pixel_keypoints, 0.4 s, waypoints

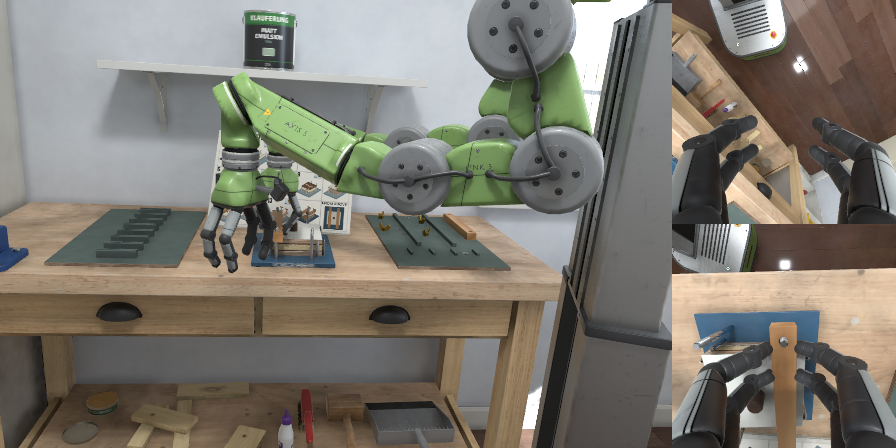R -142 9 1272, -7 96 27, -99 -4 -11, 21, tips 18 -18 145, 18 19 145, -18 19 145, -18 -18 145. L -162 53 888, -6 96 28, -51 21 -83, 60, tips 18 38 147, 18 -38 147, -18 -38 146, -18 38 146. Base. Camera 1323, 6 -96 -27

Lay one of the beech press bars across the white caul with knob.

R442434500446507500435506501t500531483i500457474m500457473r500543473 L404442500387556497420537502t500500500i500500500m500500500r500500500 B500500500
